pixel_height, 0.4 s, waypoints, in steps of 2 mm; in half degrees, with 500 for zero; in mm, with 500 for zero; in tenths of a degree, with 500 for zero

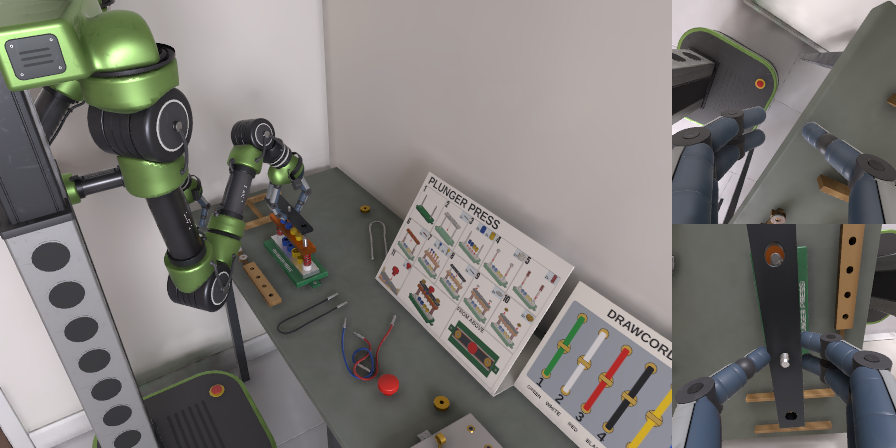R -141 739 1143, 0 100 0, -87 0 -50, 24, tips 0 -20 144, 12 21 146, -12 21 146. L -433 869 1275, 0 100 0, 59 0 81, 33, tips 0 26 146, 12 -25 146, -12 -25 146. Base. Camera 1679, -2 57 82, 100 4 0

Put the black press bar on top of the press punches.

R290217458500500502485t500521491i500481493m500481493 L194225405500500500499i500500500m500500500 B500500500
